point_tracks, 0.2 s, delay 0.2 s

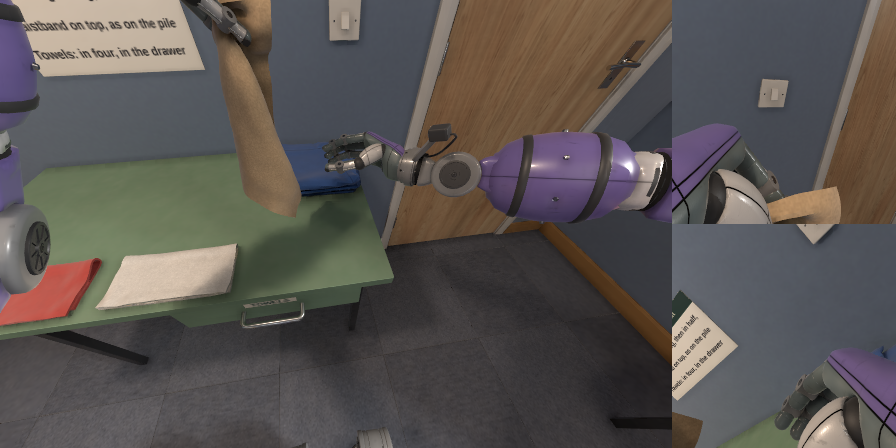R -9 -128 434, -98 20 10, -9 -75 65, 42, tips 15 19 124, 21 75 126, 4 75 125, -12 76 122. L -113 -235 269, 71 43 56, -3 81 -59, 0, tips 14 -38 125, 20 -52 126, 3 -50 125, -12 -45 121. Base. Head -9 49. Camera 1245, 0 -66 -75
0: (392.1, 142.6, 0.422)
1: (331.4, 166.4, 0.414)
2: (329.1, 148.5, 0.454)
3: (0.015, 0.019, 0.124)
4: (0.021, 0.075, 0.126)
5: (0.004, 0.075, 0.125)
6: (-0.012, 0.076, 0.122)
10: (115.4, -95.4, 0.202)
11: (238.8, 29.5, 0.263)
12: (243.4, 24.6, 0.274)
13: (0.014, -0.038, 0.125)
14: (0.020, -0.052, 0.126)
15: (0.003, -0.050, 0.125)
16: (-0.012, -0.045, 0.121)
base: (0.000, 0.000, 0.000)
head: (-0.152, 0.851)

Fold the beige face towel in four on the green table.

0: (371.6, 143.5, 0.424)
1: (308.7, 161.9, 0.415)
2: (310.3, 144.4, 0.455)
5: (0.004, 0.075, 0.126)
10: (115.7, -95.4, 0.202)
11: (238.8, 29.5, 0.263)
12: (243.4, 24.7, 0.275)
13: (0.017, -0.060, 0.117)
14: (0.020, -0.038, 0.120)
15: (0.004, -0.045, 0.123)
16: (-0.012, -0.046, 0.121)
head: (-0.153, 0.851)
